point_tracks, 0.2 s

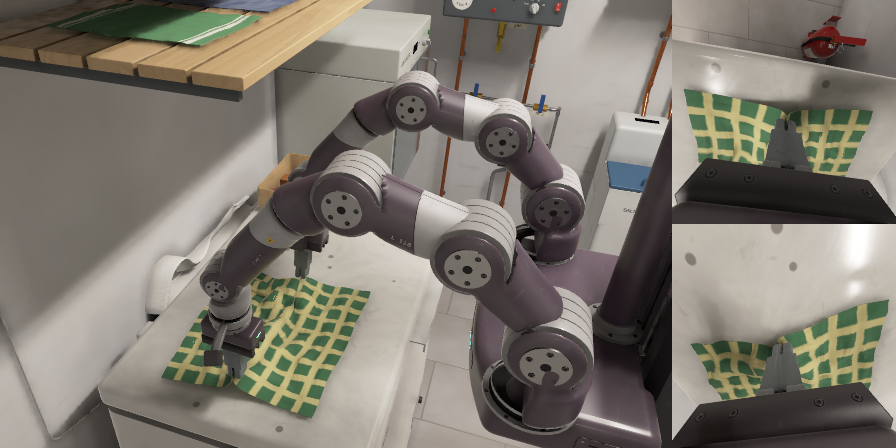R -74 103 1232, -8 87 49, 94 22 -25, 2. L -176 256 991, -3 79 61, -94 -23 26, 3. Base. Camera 812, 2 -84 -54
0: (304.1, 222.5, 1.174)
1: (296.9, 268.3, 1.235)
2: (306.0, 270.7, 1.230)
10: (230.8, 320.5, 0.918)
11: (230.8, 364.8, 0.993)
12: (242.1, 368.6, 0.988)
base: (0.000, 0.000, 0.000)

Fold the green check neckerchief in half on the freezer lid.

0: (303.4, 225.6, 1.180)
1: (296.9, 271.1, 1.242)
2: (306.6, 273.5, 1.236)
10: (229.2, 322.5, 0.922)
11: (230.5, 367.1, 0.997)
12: (241.4, 370.6, 0.991)
